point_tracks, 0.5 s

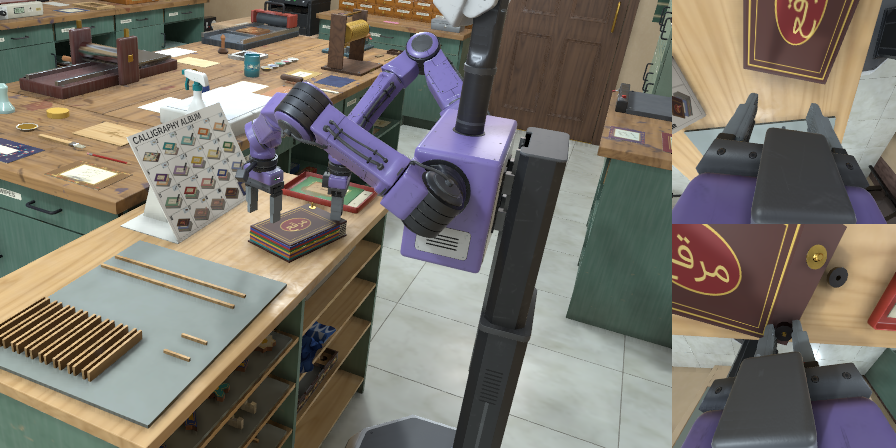R 2 -30 1782, -8 90 43, 16 -42 89, 25. L -183 -31 1610, -5 88 47, 77 33 -55, 71. Base. Camera 1614, 8 -90 -44
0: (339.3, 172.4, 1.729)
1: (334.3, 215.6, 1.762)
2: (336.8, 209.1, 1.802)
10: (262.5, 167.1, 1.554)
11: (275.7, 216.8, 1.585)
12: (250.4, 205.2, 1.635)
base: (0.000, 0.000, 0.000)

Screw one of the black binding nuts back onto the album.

0: (339.0, 172.5, 1.729)
1: (331.7, 212.3, 1.780)
2: (338.8, 212.5, 1.783)
10: (262.4, 167.2, 1.554)
11: (275.6, 216.8, 1.585)
12: (250.3, 205.2, 1.635)
